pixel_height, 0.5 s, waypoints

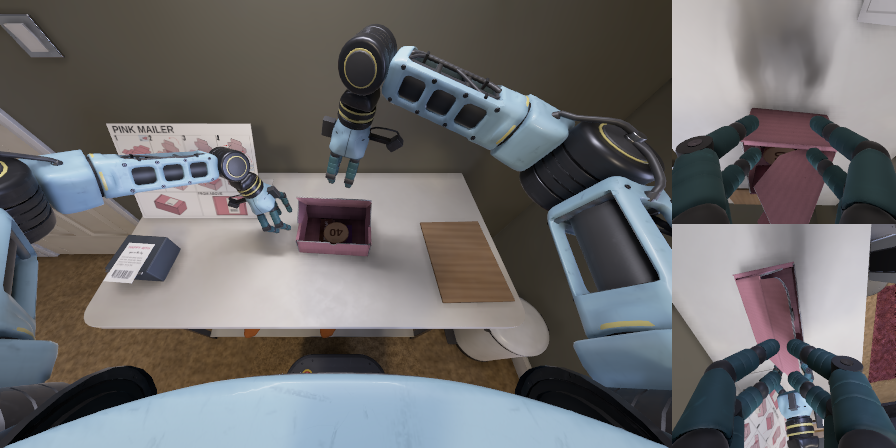R 12 342 362, -14 99 3, -24 -1 -97, 6, tips 19 -12 131, 19 11 131, -19 12 131, -19 -11 131. L -157 531 386, 34 94 2, -5 0 100, 48, tips 18 32 131, 19 -32 131, -19 -32 131, -19 31 131. Base. Head 0 55. Camera 635, 0 82 57, 100 0 0

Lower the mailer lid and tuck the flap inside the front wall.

R312173289483472485498t499501501i500500500m500499500r500501500 L281218103500500500501t500500500i500500500m500500500r500500500 B500500500 E499500
